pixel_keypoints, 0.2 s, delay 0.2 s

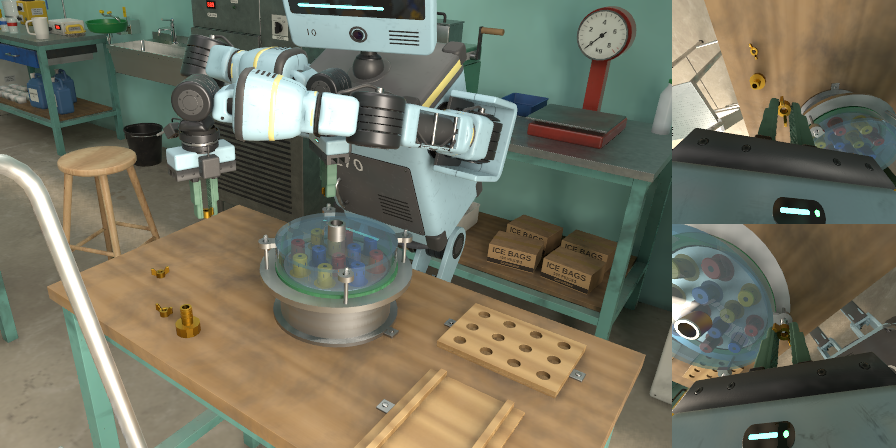R -16 -73 1220, -1 90 44, -35 -41 84, 17. L -241 -27 1087, -2 90 44, 83 -23 51, 17. Base. Camera 1522, 1 -90 -43

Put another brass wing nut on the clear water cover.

R492363499494450503489442496 L412394461421488462408493463 B500500500
